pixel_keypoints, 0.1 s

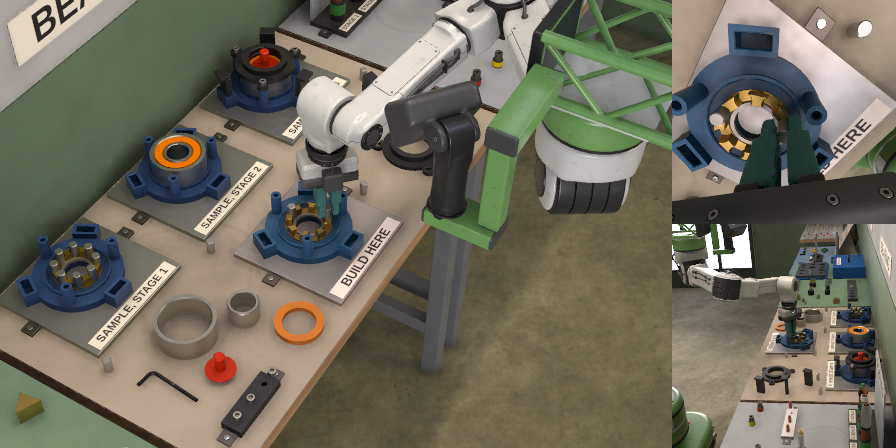R -15 -31 1816, 0 68 73, 97 -18 17, 13. Base. Camera 1364, 0 -68 -73

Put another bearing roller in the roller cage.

R490399502482477502498473502 B500500500
